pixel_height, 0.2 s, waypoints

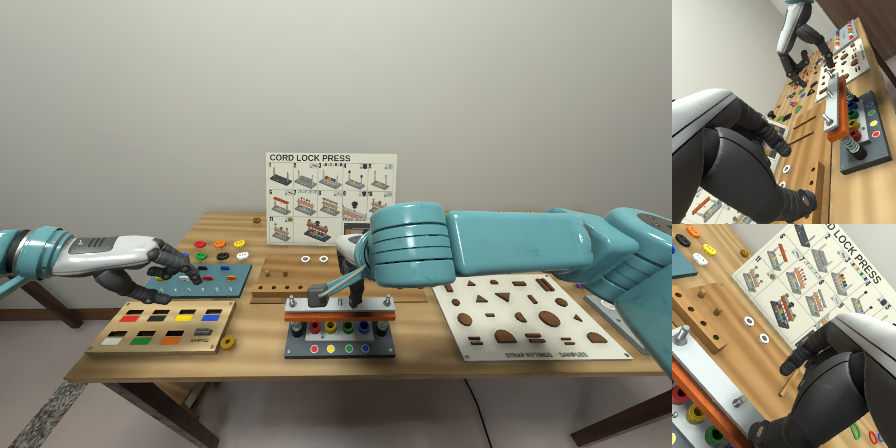R 22 320 264, -4 100 7, -21 -8 97, 35, tips 15 12 124, 15 82 125, 6 43 73. L -255 295 235, 34 93 15, -84 37 -39, 25, tips 15 -19 125, 16 -74 126, 6 -44 74. Base. Head 0 35. Camera 497, 0 58 81, 100 0 0

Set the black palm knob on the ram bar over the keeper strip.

R363277196506481501501t500499500i500500500m500500501 L178287202500500500499t500500500i500501500m500500500 B500500500 E500501
